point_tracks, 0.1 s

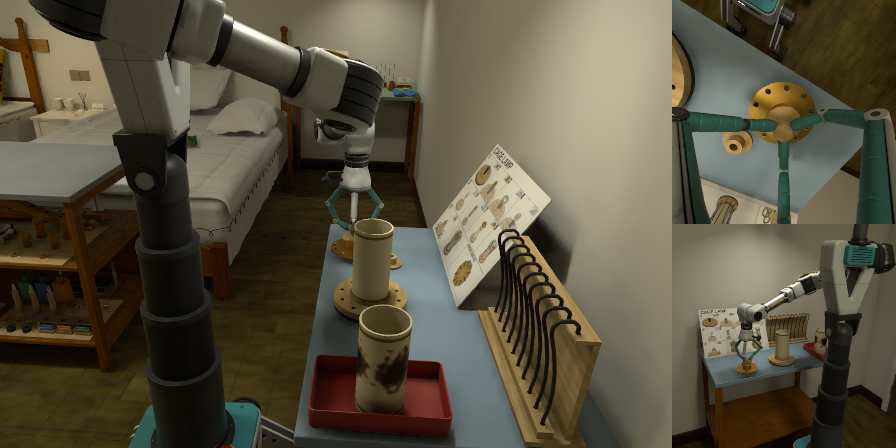R 45 38 1264, -2 91 42, 6 -42 91, 20, tips 0 -17 166, 14 8 167, -15 8 167. Base. Camera 601, 2 -91 -42
0: (353.8, 195.1, 1.214)
1: (351.8, 241.0, 1.246)
2: (352.2, 234.3, 1.282)
3: (0.000, -0.017, 0.166)
4: (0.014, 0.008, 0.167)
5: (-0.015, 0.008, 0.167)
base: (0.000, 0.000, 0.000)

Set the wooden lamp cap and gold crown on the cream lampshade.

0: (356.3, 179.6, 1.176)
1: (354.2, 226.2, 1.215)
2: (354.4, 222.0, 1.238)
3: (0.000, -0.011, 0.163)
4: (0.006, 0.004, 0.163)
5: (-0.006, 0.003, 0.163)
